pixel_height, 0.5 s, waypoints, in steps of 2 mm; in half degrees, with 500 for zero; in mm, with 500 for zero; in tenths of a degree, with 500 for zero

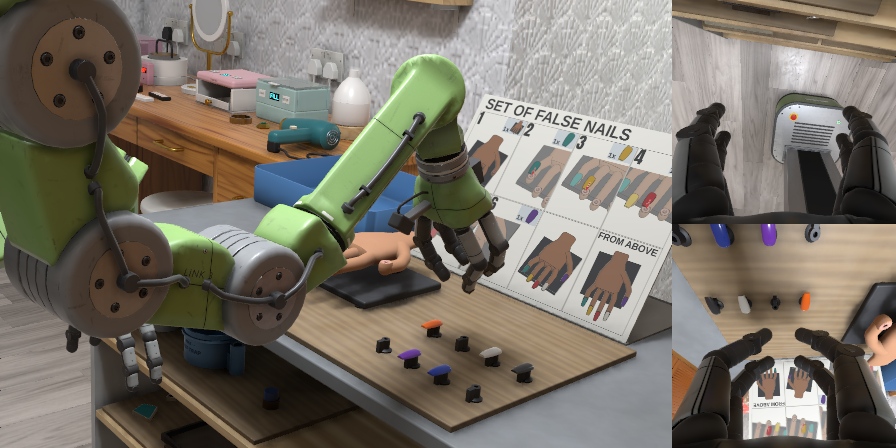R 187 376 1067, 30 90 30, -64 -4 76, 24, tips 19 -20 147, 18 20 147, -18 20 147, -18 -20 147. L -268 563 1135, -1 100 -1, 72 0 -69, 126, tips 18 74 147, 18 -74 147, -18 -74 147, -18 74 147. Base. Camera 1246, 2 29 96, 100 -7 0

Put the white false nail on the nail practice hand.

R506308417497500497501t500500500i500500500m500500500r500500500 L112358342t500500500r500500500 B500500500
